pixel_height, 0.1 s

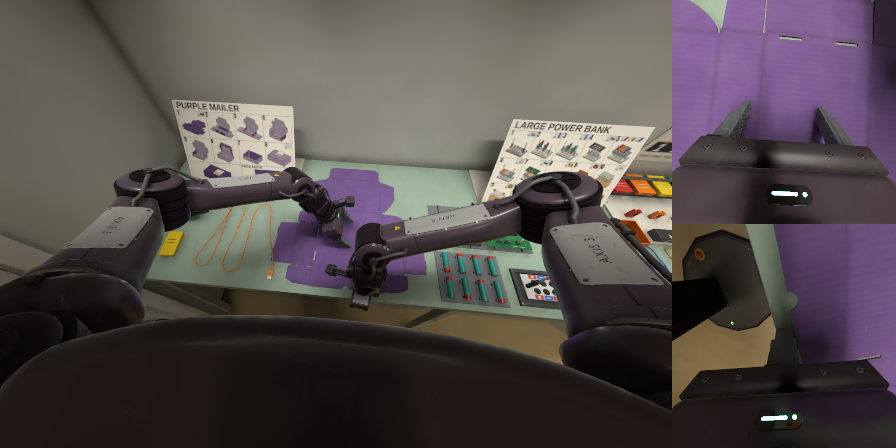R 71 683 167, 0 100 0, 23 0 97, 0. L 45 677 379, 54 84 -5, -9 0 -100, 89. Base. Head 6 58. Camera 695, 0 85 52, 100 0 0

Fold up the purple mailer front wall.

R358293012500500500500 L347235005500500502501 B500500500 E500500
